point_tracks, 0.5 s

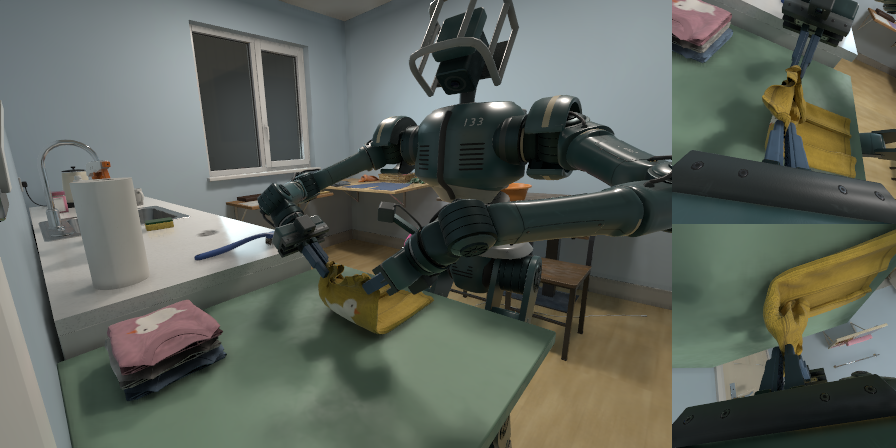R -20 92 658, 57 70 -42, 76 -27 59, 5. L 64 107 575, -52 49 70, 65 -31 69, 4. Base. Camera 1182, -5 -97 -23
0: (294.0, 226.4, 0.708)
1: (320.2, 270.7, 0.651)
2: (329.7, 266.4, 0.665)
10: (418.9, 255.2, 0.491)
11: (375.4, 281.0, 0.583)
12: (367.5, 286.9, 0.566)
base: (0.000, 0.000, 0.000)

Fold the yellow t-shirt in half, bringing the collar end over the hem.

0: (305.9, 221.1, 0.730)
1: (334.0, 262.2, 0.673)
2: (340.0, 260.7, 0.688)
10: (430.7, 246.6, 0.512)
11: (388.3, 274.6, 0.604)
12: (378.4, 276.5, 0.588)
